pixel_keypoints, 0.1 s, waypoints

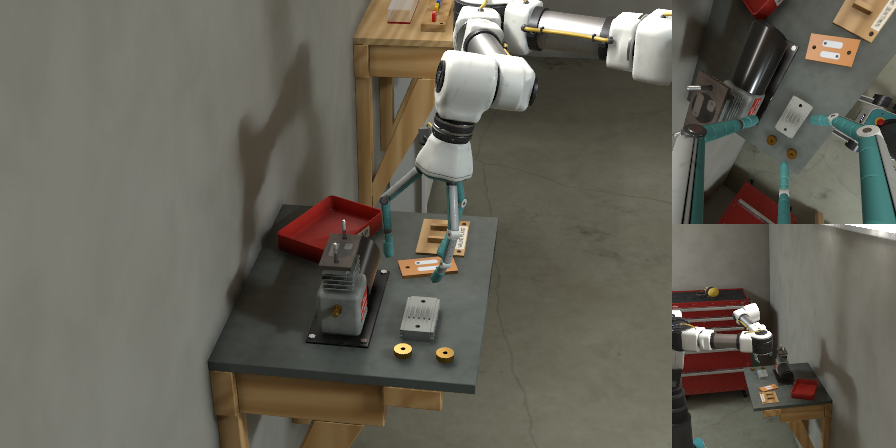R 133 53 1718, -17 89 42, 97 23 -9, 89, tips 0 -51 199, 44 25 200, -44 25 200. Base. Camera 1832, -4 -87 -50

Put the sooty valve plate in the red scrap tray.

R575372478519466476591497477t500500500i500500500m499500500 B499500500
